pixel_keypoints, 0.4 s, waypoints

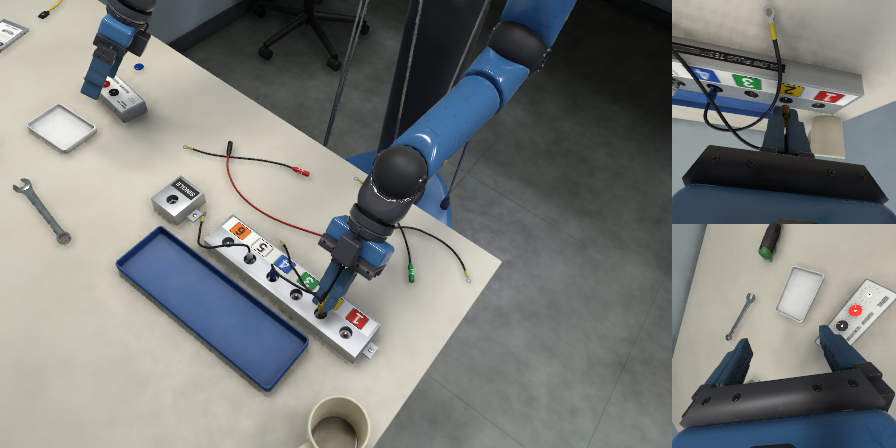R -418 -257 920, -54 70 46, -8 -58 81, 94. L -15 114 789, -47 84 29, 79 54 -29, 8. Camera 779, 9 -56 -82

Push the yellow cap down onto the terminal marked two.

R289194500 L527513500495615502484604499
